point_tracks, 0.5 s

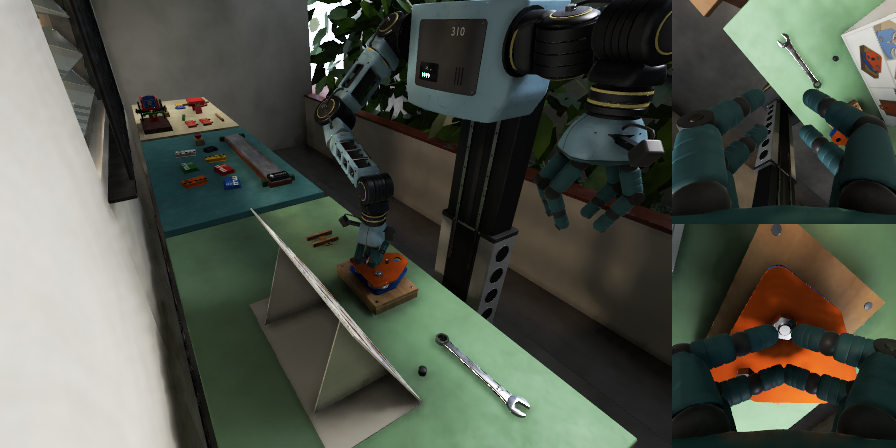R 93 105 928, 2 85 53, 44 -48 75, 8, tips 19 -12 109, 19 13 109, -19 5 107, -19 -5 107. L 327 -14 481, 2 86 50, -99 -6 14, 30, tips 19 23 131, 19 -23 131, -19 -23 131, -19 23 131. Base. Camera 620, -2 -86 -50
0: (372.2, 224.4, 0.864)
1: (368.5, 266.1, 0.917)
2: (372.5, 259.9, 0.939)
3: (0.019, -0.012, 0.109)
4: (0.019, 0.013, 0.109)
5: (-0.019, 0.005, 0.107)
6: (-0.019, -0.005, 0.107)
10: (607.4, 124.4, 0.421)
11: (555.5, 212.0, 0.484)
12: (595.4, 214.0, 0.477)
13: (0.019, 0.023, 0.131)
14: (0.019, -0.023, 0.131)
15: (-0.019, -0.023, 0.131)
16: (-0.019, 0.023, 0.131)
base: (0.000, 0.000, 0.000)

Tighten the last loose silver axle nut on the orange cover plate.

0: (363.3, 226.5, 0.858)
1: (359.9, 265.6, 0.921)
2: (367.6, 265.8, 0.918)
3: (0.019, -0.004, 0.103)
4: (0.019, 0.000, 0.099)
5: (-0.019, -0.004, 0.100)
6: (-0.019, 0.003, 0.100)
10: (607.0, 124.3, 0.421)
11: (555.3, 211.9, 0.484)
12: (595.1, 213.9, 0.477)
16: (-0.019, 0.022, 0.131)
